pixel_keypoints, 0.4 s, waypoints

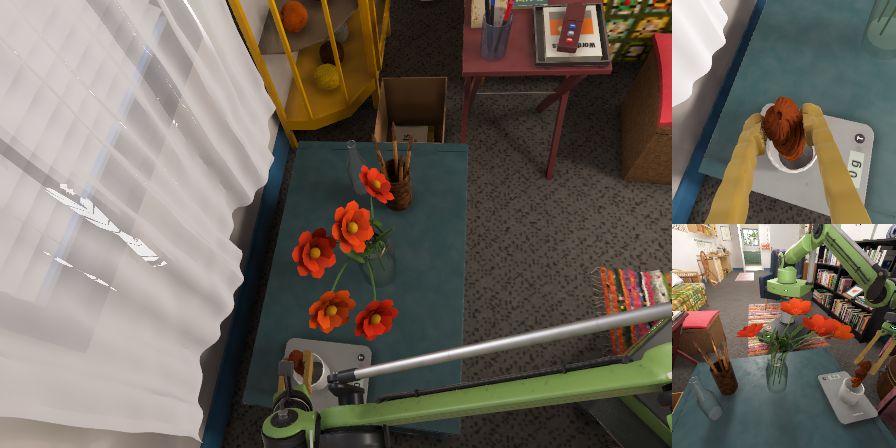R -81 287 960, -4 -19 98, 94 -34 -3, 31. Camera 1173, -17 -45 -88

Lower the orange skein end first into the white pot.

R462755540455714535474705535
